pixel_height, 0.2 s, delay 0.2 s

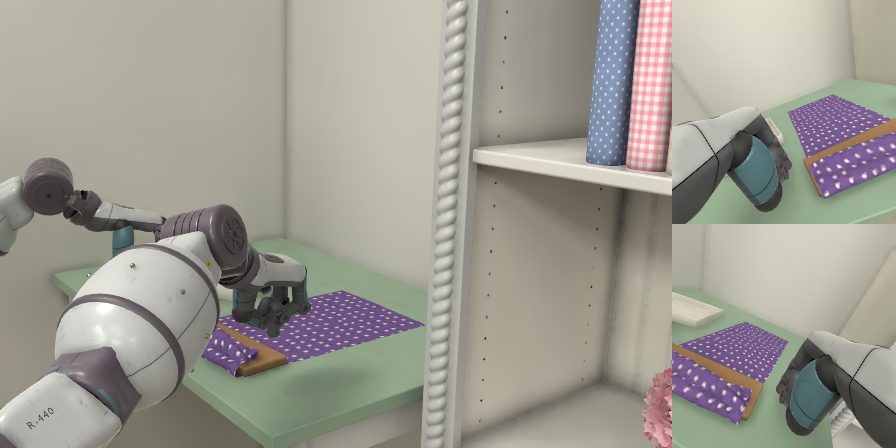R -85 410 1076, 2 94 33, 72 -24 65, 0, tips 29 55 100, 26 59 153, 9 54 93. L -316 412 1335, 33 94 -2, -73 24 -64, 0, tips 30 -54 100, 26 -60 154, 8 -54 93. Base. Camera 496, 0 22 97, 100 -2 0

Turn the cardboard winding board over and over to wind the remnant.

R264364034536497472500t500500500i500500501m500500501 L151306033523503461500t500499500i500500500m500500500 B500500500
